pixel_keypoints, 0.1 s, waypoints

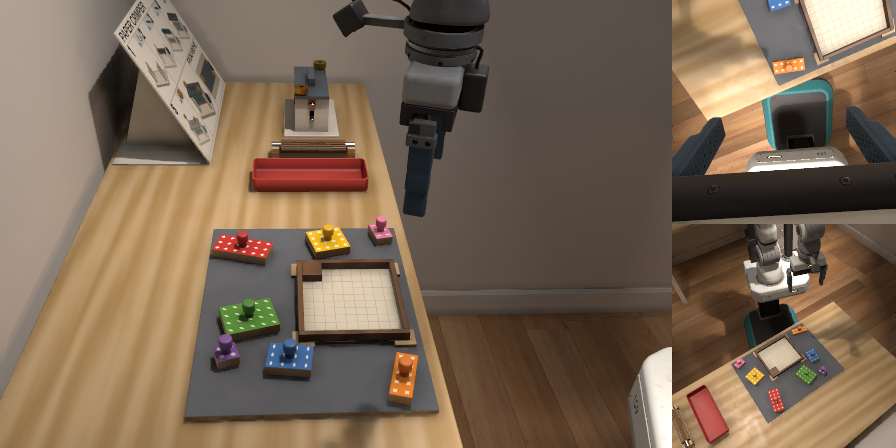R 89 -51 655, -4 83 55, 26 -53 81, 110. Camera 639, 4 -83 -55

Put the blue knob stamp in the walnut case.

R602249500580455526593393477
